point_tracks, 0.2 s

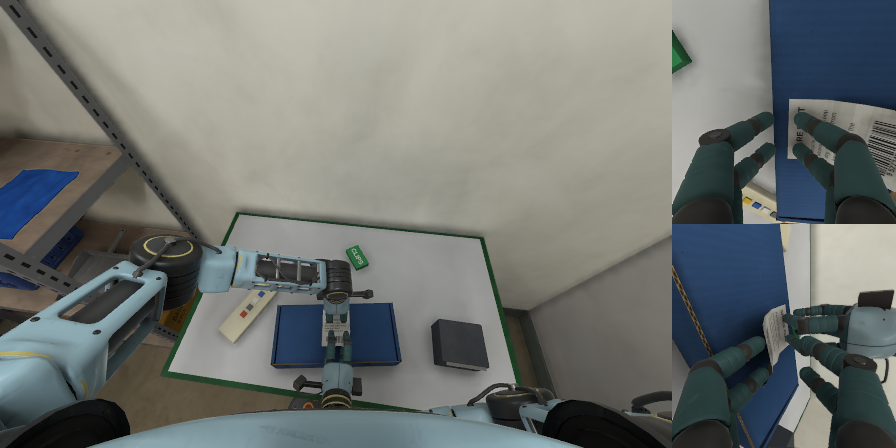R 4 299 636, 2 -40 92, 12 -91 -40, 33, tips 18 -26 130, 19 23 131, -19 24 131, -19 -25 130. L 1 236 723, 0 53 85, 1 85 -53, 19, tips 19 17 131, 19 -18 131, -19 -17 131, -19 17 131. Base. Head 0 53. Camera 818, 0 -60 -80
0: (335.8, 389.8, 0.526)
1: (335.3, 349.4, 0.646)
2: (337.8, 334.2, 0.625)
3: (0.018, -0.026, 0.130)
4: (0.019, 0.023, 0.131)
5: (-0.019, 0.024, 0.131)
6: (-0.019, -0.025, 0.130)
10: (335.4, 293.0, 0.622)
11: (335.5, 312.5, 0.713)
12: (335.4, 298.6, 0.734)
13: (0.019, 0.017, 0.131)
14: (0.019, -0.018, 0.131)
15: (-0.019, -0.017, 0.131)
16: (-0.019, 0.017, 0.131)
base: (0.000, 0.000, 0.000)
head: (0.001, 0.929)

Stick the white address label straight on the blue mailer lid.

0: (335.9, 390.0, 0.525)
1: (335.4, 349.8, 0.646)
2: (337.9, 334.3, 0.625)
3: (0.018, -0.024, 0.131)
4: (0.019, 0.026, 0.131)
5: (-0.019, 0.027, 0.132)
6: (-0.019, -0.020, 0.132)
10: (335.2, 294.3, 0.627)
11: (335.1, 313.4, 0.718)
12: (334.9, 298.9, 0.740)
13: (0.019, 0.019, 0.132)
14: (0.019, -0.017, 0.131)
16: (-0.019, 0.020, 0.132)
head: (0.003, 0.927)
